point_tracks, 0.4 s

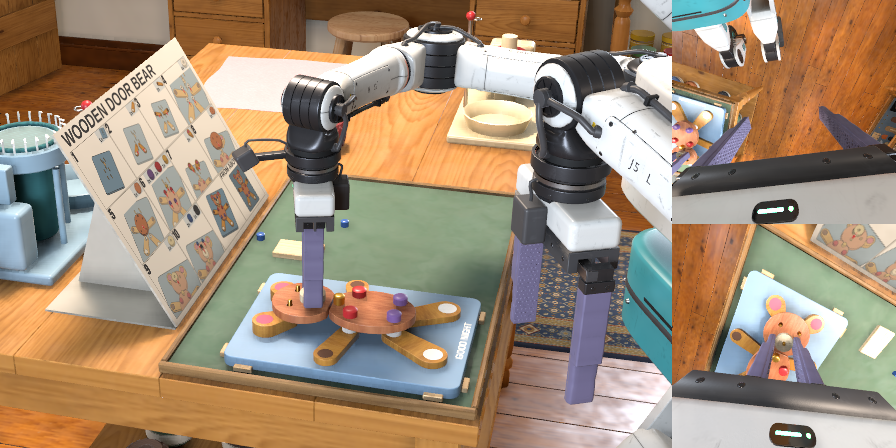R -31 86 1445, -1 89 46, -6 -46 89, 32. L 203 117 1054, -1 89 45, 21 44 -87, 128. Camera 1601, 1 -89 -45
0: (311.7, 206.1, 1.390)
1: (312.5, 299.1, 1.422)
2: (310.7, 278.7, 1.468)
10: (561.8, 234.5, 1.000)
11: (580.9, 391.4, 0.990)
12: (521.1, 306.8, 1.118)

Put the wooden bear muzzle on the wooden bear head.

0: (311.8, 207.7, 1.393)
1: (312.6, 302.5, 1.420)
2: (310.1, 278.3, 1.475)
10: (561.6, 234.6, 1.000)
11: (580.7, 391.5, 0.990)
12: (520.9, 306.9, 1.119)
